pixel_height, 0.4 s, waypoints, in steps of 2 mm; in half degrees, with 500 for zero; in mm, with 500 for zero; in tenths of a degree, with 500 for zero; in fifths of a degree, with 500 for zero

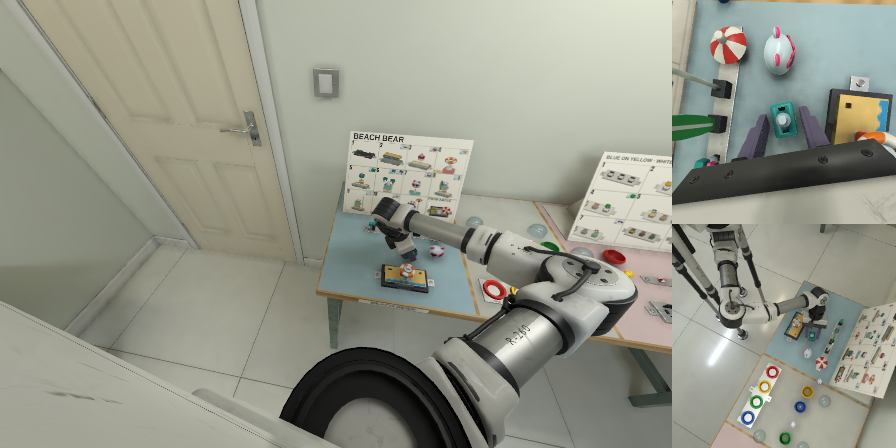R 243 603 439, 49 87 7, 16 -1 -99, 43. Base. Head 19 47. Camera 1425, 0 73 68, 100 0 0

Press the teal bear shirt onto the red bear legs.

R409251410500501500460 B500500500
